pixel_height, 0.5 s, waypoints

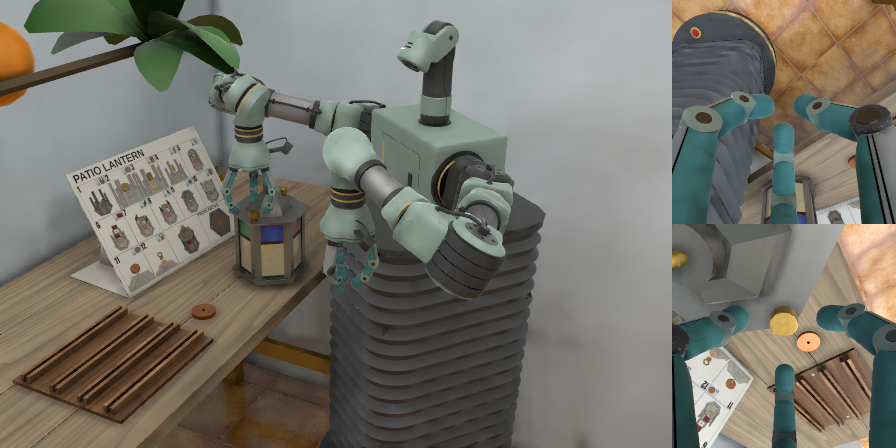R -177 648 1468, 0 100 0, 1 0 -100, 59, tips 0 -38 146, 32 18 146, -32 19 147. L 26 645 1134, 0 100 0, -63 0 -77, 19, tips 0 18 146, 15 -9 146, -14 -9 147. Base. Camera 854, 1 43 90, 100 -1 0

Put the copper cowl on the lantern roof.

R218250131501429500506t500497500i503502500m496502500 L345279209500500500501t500500500i500500500m500500500 B500500500
